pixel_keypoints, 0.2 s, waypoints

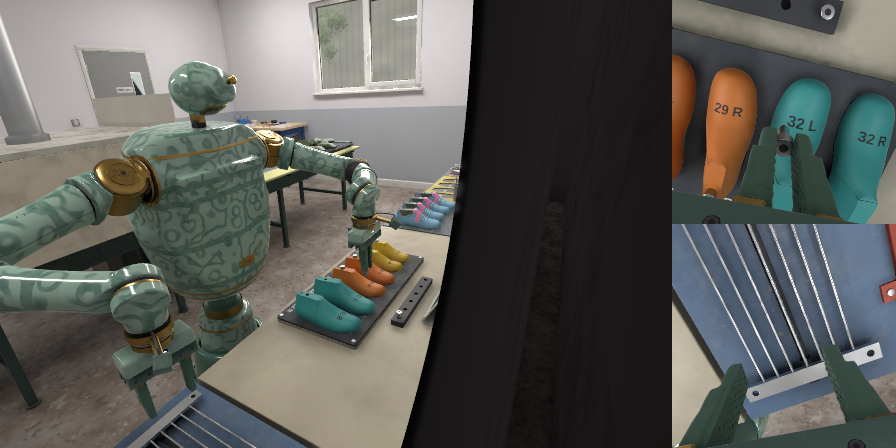R -286 299 608, 6 93 36, -65 32 -69, 60. L 86 116 992, 7 93 36, -52 35 -78, 13. Base. Camera 625, -6 -93 -37

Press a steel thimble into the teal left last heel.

R318671500357733500312778500 L506499521506558526510555516 B500500500
